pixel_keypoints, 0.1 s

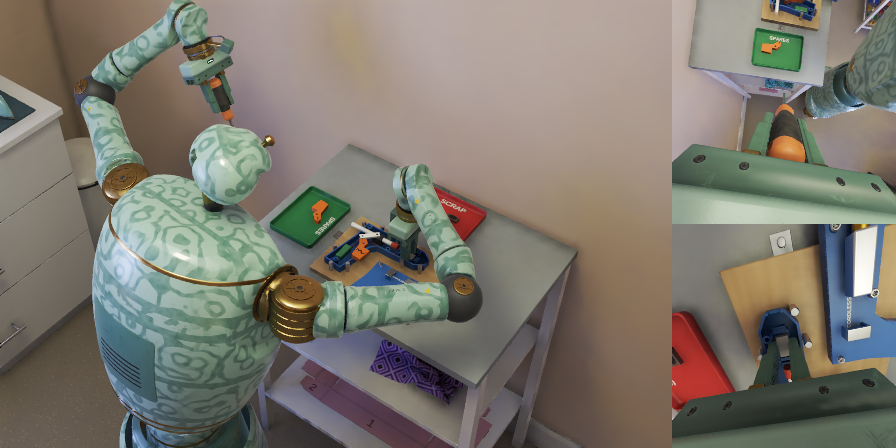R 164 63 2041, 0 71 70, -59 57 -57, 15. L -263 -277 2074, 32 84 43, -67 52 -53, 31. Base. Camera 1514, 0 -71 -70

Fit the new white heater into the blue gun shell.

R574484501573537499569545503 L366248500383322504389316496 B500500500
